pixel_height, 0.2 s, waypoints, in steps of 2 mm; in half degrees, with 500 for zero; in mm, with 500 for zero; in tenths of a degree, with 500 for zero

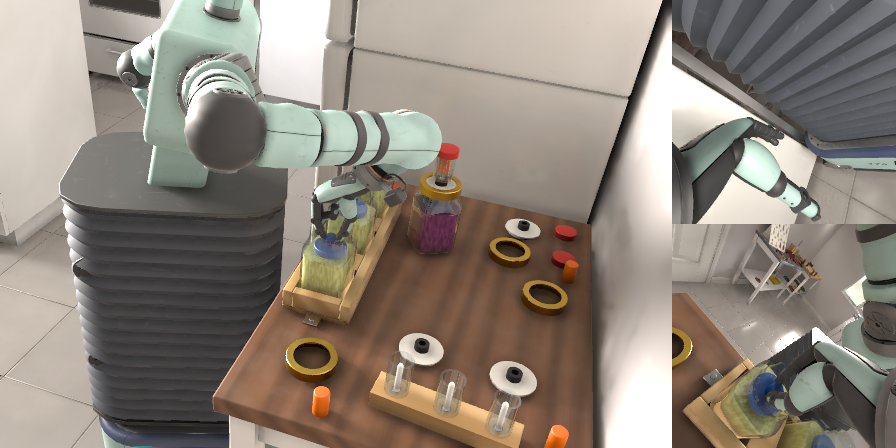R 35 578 850, 0 100 0, -97 0 22, 5, tips 13 25 104, 14 48 105, 6 38 53. L -207 1008 1489, 0 100 0, -68 0 73, 81, tips 13 10 103, 18 -89 104, 3 -89 105. Base. Camera 1521, 4 55 84, 100 -8 0

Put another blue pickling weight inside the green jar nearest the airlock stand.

R329234471500500500495t502509498i501492498 L229226257 B500500500
